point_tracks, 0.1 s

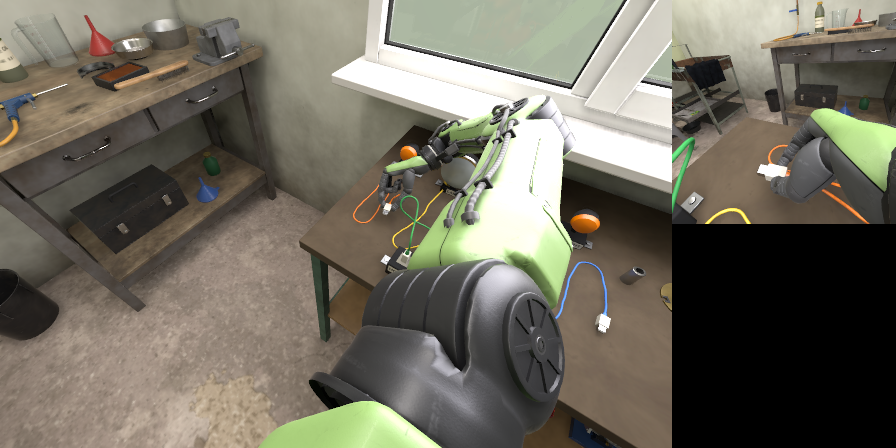R 133 -50 738, -28 94 21, -90 -33 27, 5, tips 16 32 124, 17 58 125, 6 45 62, -10 43 56. Base. Head -54 50. Camera 580, 0 -64 -76
0: (402.6, 157.0, 0.713)
1: (392.0, 204.9, 0.735)
2: (382.7, 201.8, 0.741)
3: (0.016, 0.032, 0.124)
4: (0.017, 0.058, 0.125)
5: (0.006, 0.045, 0.062)
6: (-0.010, 0.043, 0.056)
base: (0.000, 0.000, 0.000)
head: (-0.951, 0.870)

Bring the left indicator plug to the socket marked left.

0: (403.6, 152.6, 0.704)
1: (391.8, 200.9, 0.726)
2: (384.3, 198.5, 0.731)
3: (0.018, 0.048, 0.119)
4: (0.019, 0.044, 0.119)
